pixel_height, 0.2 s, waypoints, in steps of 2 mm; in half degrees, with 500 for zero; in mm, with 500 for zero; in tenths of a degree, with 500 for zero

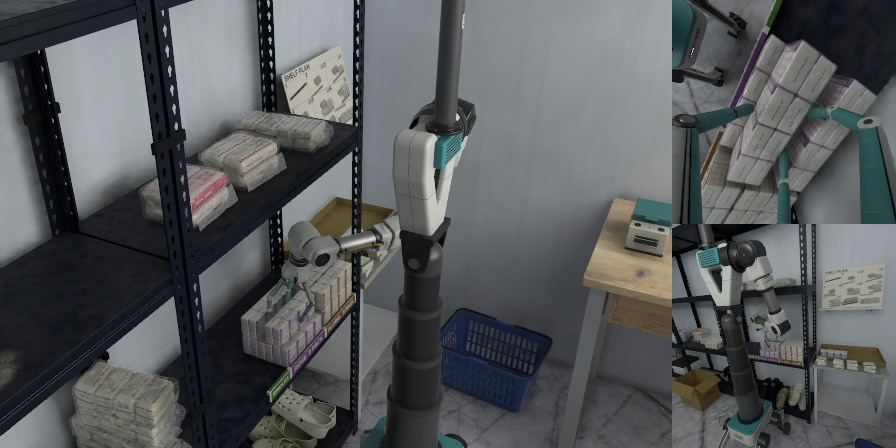R -156 1321 1814, -22 97 13, -85 -26 46, 82, tips 0 -54 200, 37 22 199, -39 23 199. Base. Camera 2117, 0 49 87, 100 0 0

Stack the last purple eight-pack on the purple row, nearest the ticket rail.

R285304409504499509499t500500500i499500500m500500500 B500500500
